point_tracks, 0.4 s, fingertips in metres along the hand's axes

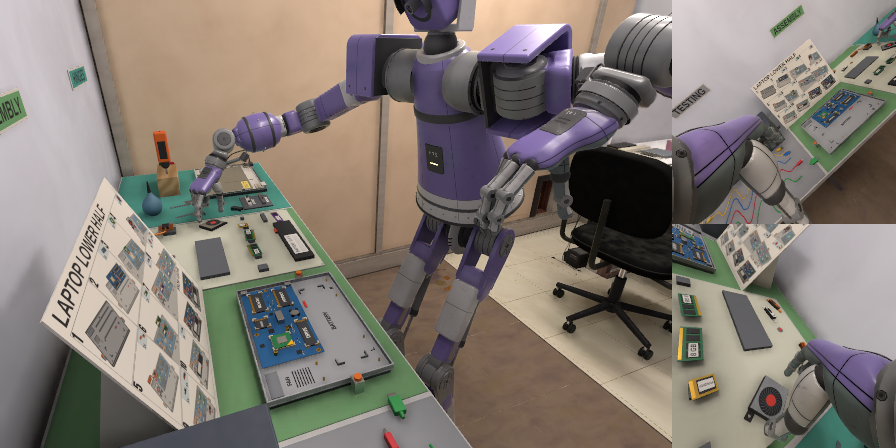R -380 -33 1215, 1 91 42, -51 37 -78, 46, tips 15 5 124, 15 89 125, 7 44 74, -10 41 66. L 244 -12 520, 1 90 43, 98 -9 17, 96, tips 15 12 123, 21 -106 124, 4 -106 125, -13 -107 122. Base. Camera 528, -1 -90 -43
0: (203.7, 174.2, 1.165)
1: (217.4, 208.5, 1.241)
2: (201.0, 216.1, 1.189)
3 thumb: (0.015, 0.005, 0.124)
4 index: (0.015, 0.089, 0.125)
5 middle: (0.007, 0.044, 0.074)
6 ring: (-0.010, 0.041, 0.066)
10: (543.9, 119.6, 0.469)
11: (563.5, 209.9, 0.530)
12: (482.8, 217.5, 0.510)
13 thumb: (0.015, 0.012, 0.123)
14 index: (0.021, -0.106, 0.124)
15 middle: (0.004, -0.106, 0.125)
16 ring: (-0.013, -0.107, 0.122)
base: (0.000, 0.000, 0.000)

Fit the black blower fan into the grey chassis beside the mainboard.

0: (203.6, 175.4, 1.167)
1: (217.3, 209.5, 1.244)
2: (200.9, 217.2, 1.192)
6 ring: (-0.010, 0.041, 0.065)
10: (544.0, 119.7, 0.469)
11: (563.7, 210.0, 0.530)
12: (482.9, 217.7, 0.510)
